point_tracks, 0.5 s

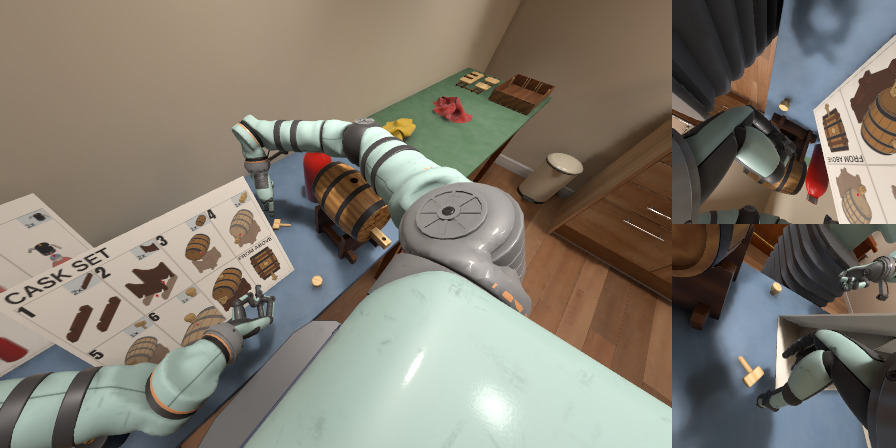R -193 -58 673, -7 43 90, 15 90 -42, 41, tips 13 3 105, 13 76 106, 5 37 62. L -164 137 472, -13 -69 71, -73 -41 -54, 0, tips 18 -37 67, 15 -40 104, 5 -37 63. Base. Head -49 52. Camera 625, 5 -58 -81
0: (261.6, 179.5, 0.565)
1: (270.4, 195.1, 0.686)
2: (271.0, 212.5, 0.661)
3: (0.013, 0.003, 0.105)
4: (0.013, 0.076, 0.106)
5: (0.005, 0.037, 0.062)
10: (249.3, 350.2, 0.387)
11: (252.7, 286.7, 0.467)
12: (261.5, 289.1, 0.477)
13: (0.018, -0.037, 0.067)
14: (0.015, -0.040, 0.104)
15: (0.005, -0.037, 0.063)
base: (0.000, 0.000, 0.000)
head: (-0.851, 0.901)

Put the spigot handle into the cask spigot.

0: (261.0, 184.6, 0.603)
1: (273.8, 204.9, 0.718)
2: (269.8, 220.1, 0.682)
3: (0.013, 0.004, 0.105)
5: (0.005, 0.036, 0.062)
10: (249.4, 350.2, 0.387)
11: (252.8, 286.6, 0.467)
12: (261.6, 289.1, 0.477)
14: (0.014, -0.039, 0.105)
15: (0.005, -0.036, 0.063)
